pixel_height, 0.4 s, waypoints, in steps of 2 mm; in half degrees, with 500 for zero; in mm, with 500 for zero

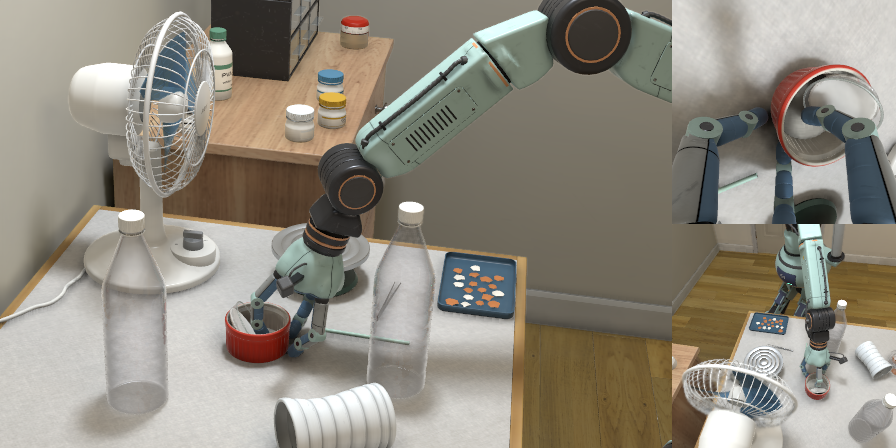R -28 836 1312, -31 95 -2, -55 -16 82, 39, tips 0 -27 146, 25 14 147, -23 13 147. Camera 1596, 2 45 89, 100 -5 0

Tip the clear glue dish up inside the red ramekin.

R280335379500501500501t500500500i499499500m500500500
